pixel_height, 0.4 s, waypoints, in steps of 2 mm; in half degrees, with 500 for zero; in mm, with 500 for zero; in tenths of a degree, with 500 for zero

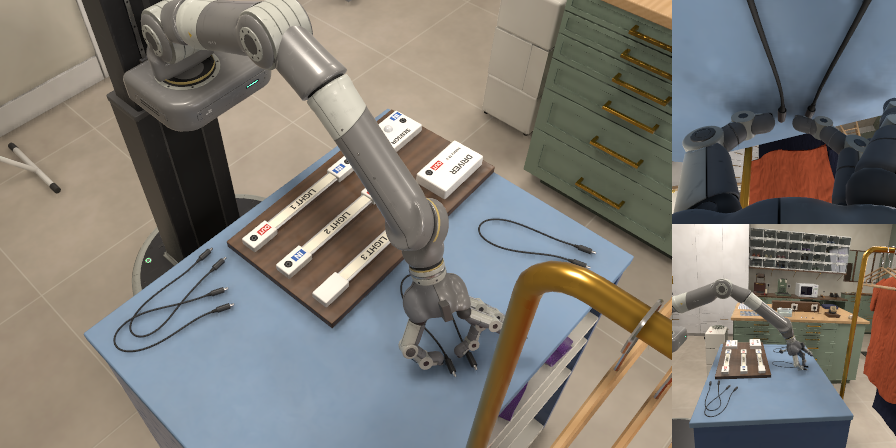R 167 1109 587, 24 88 -42, 95 -11 30, 21, tips 0 -24 158, 30 125 157, 0 21 160, -30 125 157. Base. Camera 1988, -3 77 63, 100 3 0

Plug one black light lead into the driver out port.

R448361431t500499500i500500500m500500500r500500500 B500500500
